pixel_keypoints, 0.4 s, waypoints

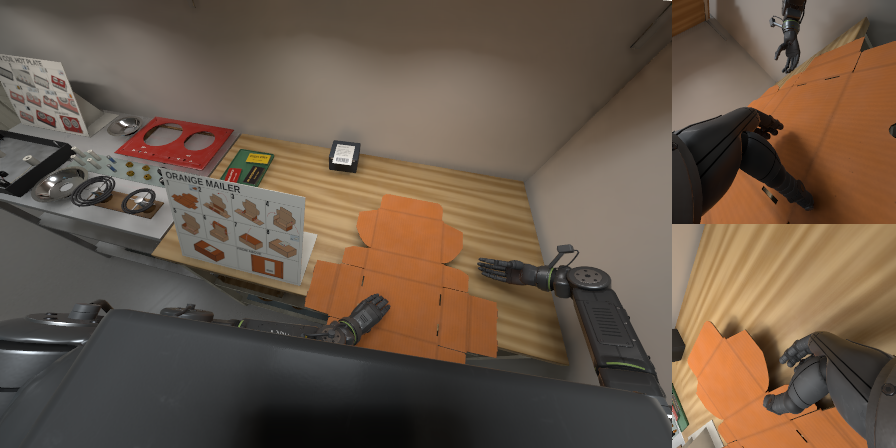R 440 110 656, -93 -20 32, 29 16 94, 48, tips 13 10 104, 17 69 105, 3 73 105, -10 69 103, -23 71 92. L 110 268 643, 27 32 91, -74 67 -2, 81, tips 12 12 103, 18 -90 104, 3 -90 105, -11 -90 102, -24 -88 85. Base. Head 8 58. Camera 1566, 0 -53 -85

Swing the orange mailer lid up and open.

R671564600638529588629534570t500500500i500500500m500496500r500500500l500500500 L528647505524657508549621499t502498500i500499500m500500500r500500500 B500500500
